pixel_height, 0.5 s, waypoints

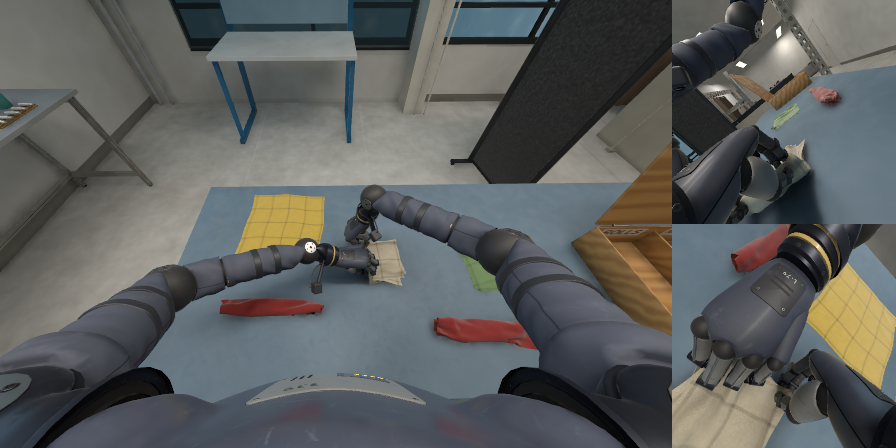R 99 673 396, 46 89 1, -89 46 -3, 0, tips 17 43 122, 22 57 125, 4 57 124, -13 53 122, -28 55 109. L 102 671 291, 47 88 1, -88 47 -3, 0, tips 16 -43 122, 21 -58 125, 4 -58 124, -13 -54 122, -27 -56 110. Base. Head 0 54. Camera 714, 0 81 58, 100 0 0

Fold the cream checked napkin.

R353246026500500496501t500510496i499493497m500499499r500500500l500501500 L356273027500500496499t501491496i500508498m500502499r500499500l499499500 B500500499 E500500
